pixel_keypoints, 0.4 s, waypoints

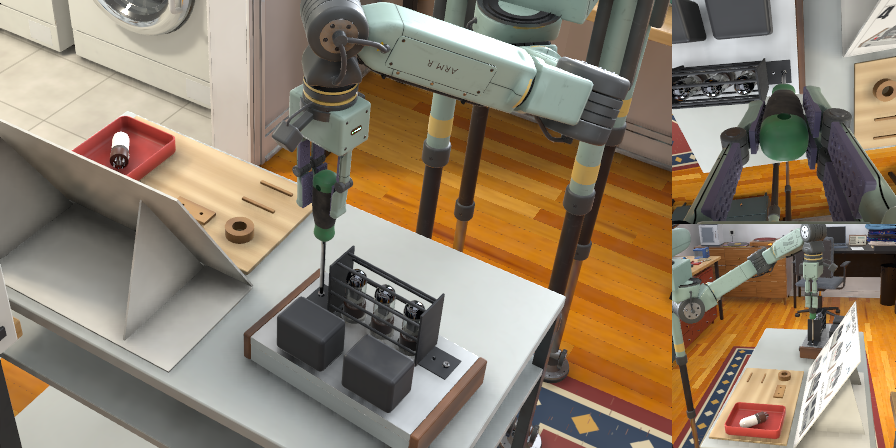R -14 -35 1288, -5 76 65, -74 -46 49, 31. Base. Camera 1037, 4 -76 -65

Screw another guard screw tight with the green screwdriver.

R491338502485471501489442504 B500500500
